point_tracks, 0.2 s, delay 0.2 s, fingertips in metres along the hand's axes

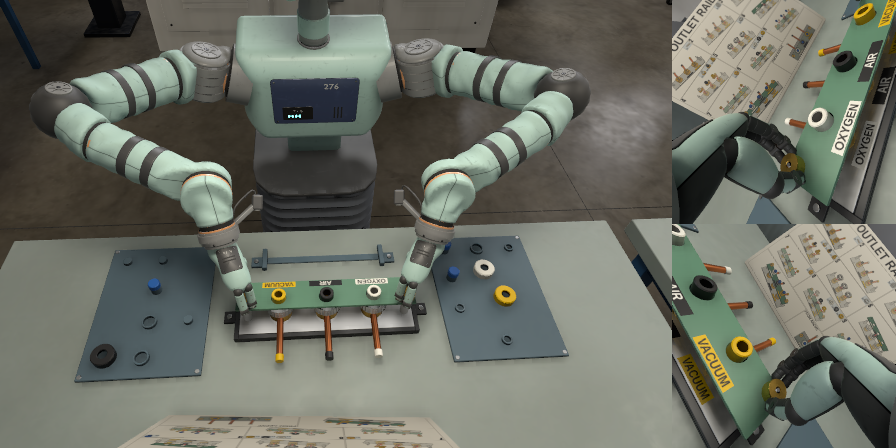R -159 129 800, -2 65 76, 36 71 -60, 18, tips 10 24 104, 20 54 105, 6 55 105. L 129 120 819, -1 65 76, 39 -69 60, 18, tips 13 -25 104, 21 -55 105, 5 -56 105. Base. Camera 771, 2 -66 -75
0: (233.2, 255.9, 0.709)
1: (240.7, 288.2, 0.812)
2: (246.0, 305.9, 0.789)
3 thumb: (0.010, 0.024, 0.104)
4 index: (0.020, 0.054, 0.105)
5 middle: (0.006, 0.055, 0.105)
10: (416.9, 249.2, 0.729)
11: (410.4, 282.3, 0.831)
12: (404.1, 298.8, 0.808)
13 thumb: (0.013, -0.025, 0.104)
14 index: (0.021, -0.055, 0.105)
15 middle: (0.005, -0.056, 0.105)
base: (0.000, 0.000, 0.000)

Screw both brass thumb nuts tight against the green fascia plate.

0: (233.7, 255.4, 0.709)
1: (247.4, 292.0, 0.807)
2: (239.8, 302.2, 0.793)
3 thumb: (0.015, 0.038, 0.100)
4 index: (0.019, 0.048, 0.103)
5 middle: (0.005, 0.047, 0.103)
10: (418.2, 249.3, 0.728)
11: (413.3, 288.9, 0.821)
12: (401.7, 292.4, 0.816)
13 thumb: (0.015, -0.040, 0.099)
14 index: (0.019, -0.046, 0.102)
15 middle: (0.005, -0.049, 0.102)
